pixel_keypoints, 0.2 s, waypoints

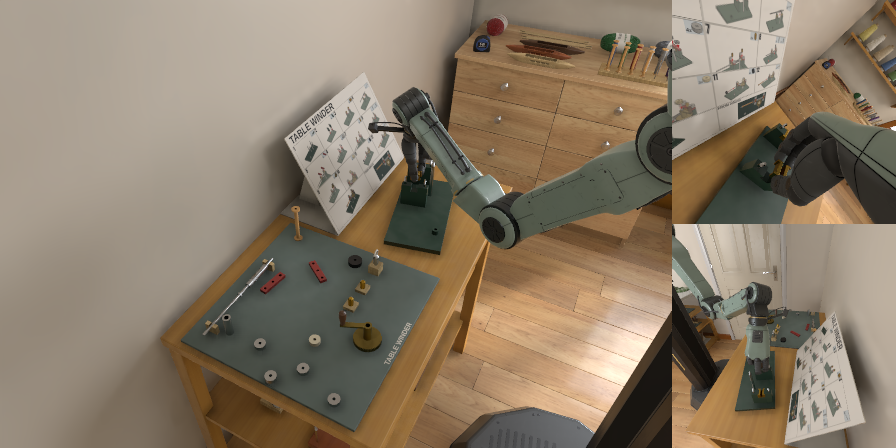R 217 -141 1437, 12 85 52, 30 -53 80, 19, tips 20 37 148, 31 76 150, 8 76 149, -14 51 67. Base. Camera 976, -2 -75 -66

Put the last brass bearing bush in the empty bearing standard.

R577363503577427507578421499t502516495i499492497m499493497r500499501 B500500499
